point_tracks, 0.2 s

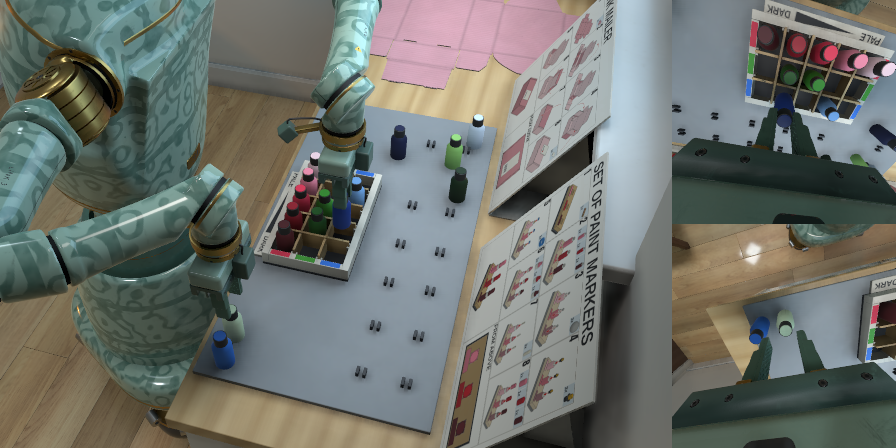R -158 111 1086, 2 68 74, 28 -71 65, 36. L 11 -46 1200, 1 68 73, 28 -70 65, 20. Base. Camera 983, -1 -68 -74
0: (217.2, 244.8, 0.997)
1: (221.0, 312.8, 1.068)
2: (234.9, 283.5, 1.104)
10: (341.8, 138.3, 1.112)
11: (344.9, 186.5, 1.213)
12: (338.3, 202.9, 1.187)
base: (0.000, 0.000, 0.000)

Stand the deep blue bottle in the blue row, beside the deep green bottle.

0: (217.2, 246.3, 1.000)
1: (220.9, 314.2, 1.070)
2: (234.8, 284.9, 1.106)
10: (341.4, 139.5, 1.114)
11: (344.3, 188.4, 1.213)
12: (338.4, 203.2, 1.190)
